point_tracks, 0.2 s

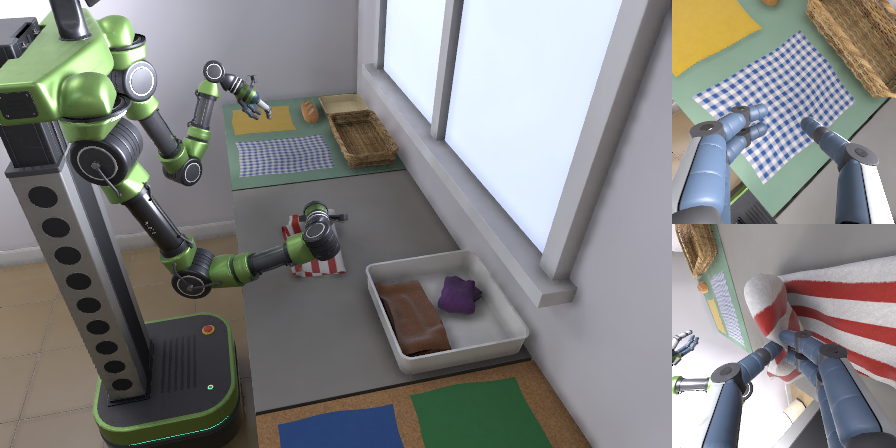R -65 -6 1450, -11 10 99, 10 99 -9, 0, tips 0 -10 146, 12 3 147, -12 3 148. L -271 -401 1846, 37 43 82, 84 22 -49, 36, tips 0 27 145, 12 -26 147, -12 -26 146. Base. Camera 975, -1 -80 -60
0: (315.2, 216.1, 1.331)
1: (312.0, 217.4, 1.451)
2: (312.7, 224.3, 1.449)
3: (0.000, -0.010, 0.146)
4: (0.012, 0.003, 0.147)
5: (-0.012, 0.003, 0.148)
10: (244.6, 92.9, 1.748)
11: (267.3, 114.9, 1.833)
12: (255.6, 113.2, 1.860)
13: (0.000, 0.027, 0.145)
14: (0.012, -0.026, 0.147)
15: (-0.012, -0.026, 0.146)
base: (0.000, 0.000, 0.000)

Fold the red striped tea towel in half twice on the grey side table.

0: (318.7, 239.4, 1.321)
1: (314.7, 234.6, 1.441)
2: (315.4, 241.6, 1.441)
3: (0.000, 0.004, 0.139)
4: (0.012, -0.008, 0.142)
5: (-0.012, -0.010, 0.142)
10: (244.6, 92.9, 1.748)
11: (267.3, 114.9, 1.833)
12: (255.5, 113.2, 1.860)
